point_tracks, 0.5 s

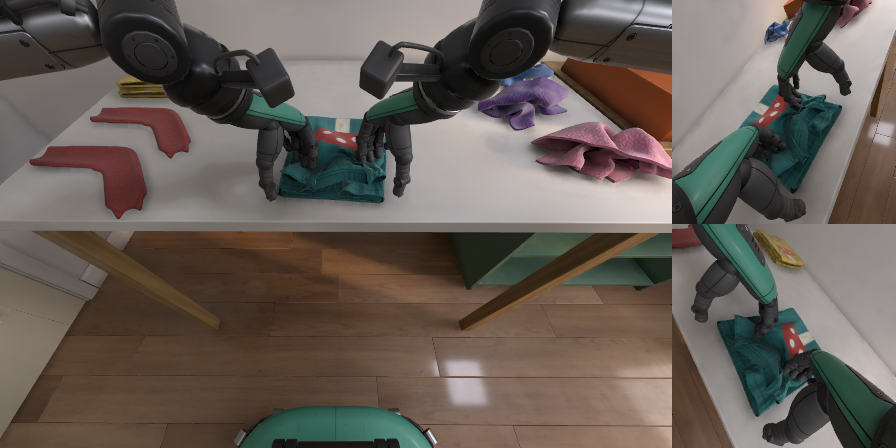R 70 -82 375, 1 67 74, -46 -65 60, 76, tips 15 1 124, 21 92 126, 4 92 125, -12 93 122, -27 91 109. L -69 -74 371, 1 67 74, -54 63 -56, 76, tips 15 -1 124, 21 -93 125, 4 -93 125, -13 -93 122, -27 -94 107. Base. Head 0 32. Camera 1085, 0 -59 -81
0: (392.7, 86.9, 0.287)
1: (398.4, 187.9, 0.347)
2: (363.5, 155.8, 0.404)
3: (0.015, 0.001, 0.124)
4: (0.021, 0.092, 0.126)
5: (0.004, 0.092, 0.125)
6: (-0.012, 0.093, 0.122)
7: (-0.027, 0.091, 0.109)
10: (275.6, 91.6, 0.283)
11: (268.9, 192.3, 0.344)
12: (309.1, 160.3, 0.398)
13: (0.015, -0.001, 0.124)
14: (0.021, -0.093, 0.125)
15: (0.004, -0.093, 0.125)
16: (-0.013, -0.093, 0.122)
17: (-0.027, -0.094, 0.107)
base: (0.000, 0.000, 0.000)
head: (-0.001, 0.559)

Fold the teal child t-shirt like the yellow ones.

0: (392.5, 87.1, 0.287)
1: (398.3, 188.0, 0.347)
2: (363.5, 156.0, 0.405)
4: (0.022, 0.092, 0.125)
5: (0.004, 0.093, 0.125)
7: (-0.028, 0.094, 0.108)
10: (275.9, 91.8, 0.283)
11: (269.0, 192.4, 0.344)
12: (309.2, 160.5, 0.399)
14: (0.021, -0.092, 0.126)
16: (-0.013, -0.092, 0.121)
base: (-0.005, 0.000, 0.000)
